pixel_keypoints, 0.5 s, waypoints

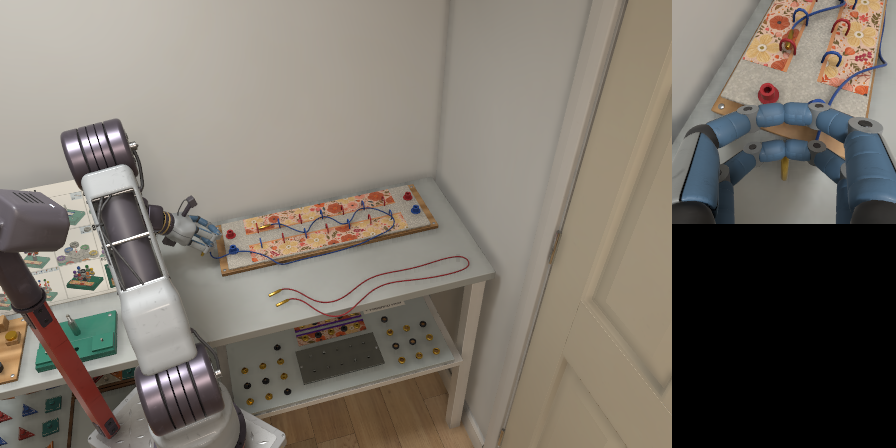R -327 36 1527, 62 23 75, 58 50 -64, 0, tips 18 -5 132, 18 5 132, -18 7 132, -18 -6 132. Camera 1082, -5 -75 -66

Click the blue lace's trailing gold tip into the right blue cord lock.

R348508481383520483387528480t500522480i500467468m500467469r500532469
